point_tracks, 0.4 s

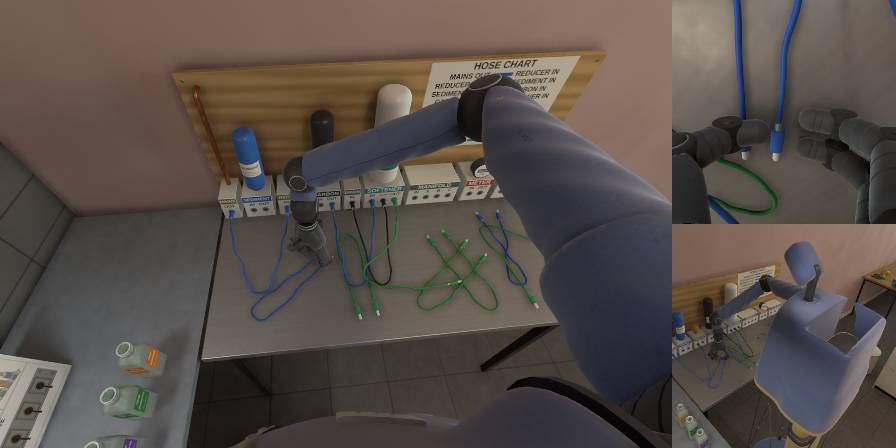R -74 108 1024, 4 60 80, -71 -54 44, 25, tips 0 -24 159, 15 23 160, -15 23 160. Base. Head -9 51. Camera 884, 0 -62 -78
0: (309.1, 234.9, 0.928)
1: (317.5, 259.1, 1.014)
2: (308.5, 251.3, 1.034)
3: (0.000, -0.024, 0.159)
4: (0.015, 0.023, 0.160)
5: (-0.015, 0.023, 0.160)
base: (0.000, 0.000, 0.000)
head: (-0.157, 0.891)

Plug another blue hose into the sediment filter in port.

0: (306.7, 234.9, 0.944)
1: (314.3, 257.8, 1.033)
2: (307.1, 251.6, 1.048)
3: (0.000, -0.019, 0.159)
4: (0.015, 0.018, 0.160)
5: (-0.015, 0.018, 0.160)
head: (-0.156, 0.891)
